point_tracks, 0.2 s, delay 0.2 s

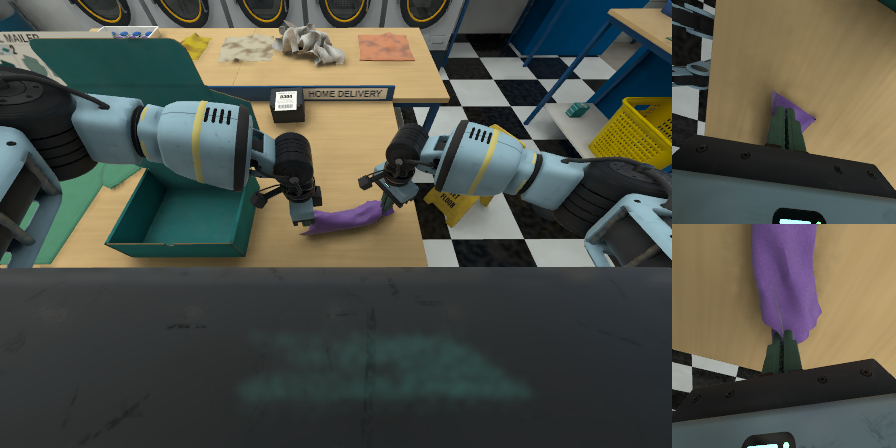R 142 -52 636, -1 49 87, -55 -73 41, 3. L -77 -9 576, -1 49 87, -16 -86 49, 2. Base. Head 0 60. Camera 560, 0 -50 -87
0: (395.5, 176.0, 0.532)
1: (387.6, 207.3, 0.631)
2: (382.5, 201.8, 0.641)
10: (298.6, 190.4, 0.471)
11: (304.5, 215.8, 0.581)
12: (305.3, 223.1, 0.570)
base: (0.000, 0.000, 0.000)
head: (-0.001, 1.049)

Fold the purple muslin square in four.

0: (395.4, 176.0, 0.532)
1: (387.6, 207.4, 0.631)
2: (382.4, 201.8, 0.641)
10: (298.0, 188.6, 0.469)
11: (304.2, 214.7, 0.578)
12: (304.9, 221.4, 0.568)
